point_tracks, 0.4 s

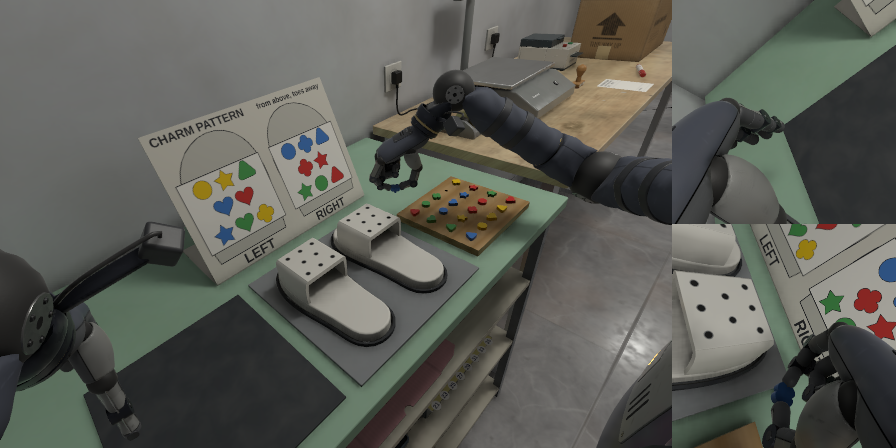R 124 -71 776, 8 81 58, -100 5 6, 7, tips 18 31 106, 18 61 108, 6 44 65, -10 41 58, -21 40 53. L -225 158 364, 10 81 58, 68 37 -63, 96, tips 15 12 123, 21 -103 125, 4 -106 126, -13 -107 121, -28 -104 102. Camera 491, -10 -81 -58
0: (394.8, 136.0, 0.706)
1: (399.9, 189.2, 0.775)
2: (387.3, 189.9, 0.777)
3: (0.018, 0.031, 0.106)
4: (0.018, 0.061, 0.108)
5: (0.006, 0.044, 0.065)
6: (-0.010, 0.041, 0.058)
7: (-0.021, 0.040, 0.053)
10: (40.8, 298.4, 0.294)
11: (127.9, 423.4, 0.327)
12: (93.8, 347.6, 0.400)
13: (0.015, 0.012, 0.123)
14: (0.021, -0.103, 0.125)
15: (0.004, -0.106, 0.126)
16: (-0.013, -0.107, 0.121)
17: (-0.028, -0.104, 0.102)

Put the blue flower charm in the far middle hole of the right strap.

0: (361.7, 142.3, 0.661)
1: (369.3, 198.3, 0.730)
2: (357.7, 198.9, 0.732)
3: (0.018, 0.032, 0.105)
4: (0.018, 0.058, 0.107)
7: (-0.021, 0.041, 0.052)
10: (40.8, 298.4, 0.294)
11: (127.9, 423.3, 0.327)
12: (93.9, 347.5, 0.400)
14: (0.021, -0.105, 0.125)
15: (0.004, -0.107, 0.126)
